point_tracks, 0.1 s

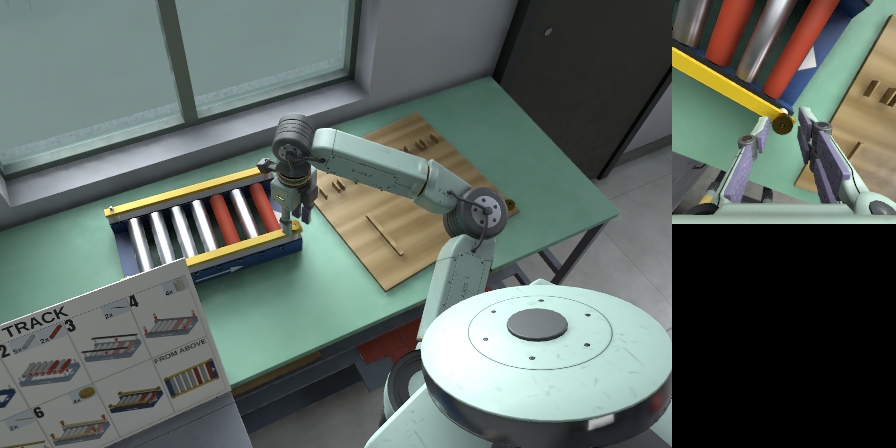R -88 -7 1197, -6 58 81, 57 -65 50, 36. Base. Camera 1083, 5 -58 -81
0: (293.2, 183.5, 1.100)
1: (285.3, 228.4, 1.183)
2: (301.5, 211.3, 1.211)
base: (0.000, 0.000, 0.000)

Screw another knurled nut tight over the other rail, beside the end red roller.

0: (297.5, 178.2, 1.089)
1: (289.8, 224.3, 1.171)
2: (304.7, 206.4, 1.201)
